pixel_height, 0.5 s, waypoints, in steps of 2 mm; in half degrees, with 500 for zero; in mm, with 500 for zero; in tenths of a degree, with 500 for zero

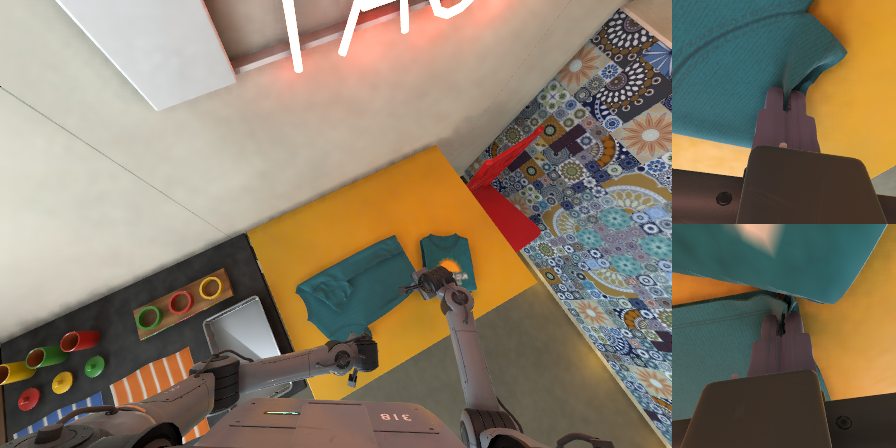R 298 952 73, 0 100 0, 45 0 -90, 4. L 78 952 -122, 0 100 0, 85 0 -52, 4. Base. Camera 1767, 0 95 31, 100 0 0

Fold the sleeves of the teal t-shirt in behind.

R415284407500500500499 L356342407500500500499 B500500500
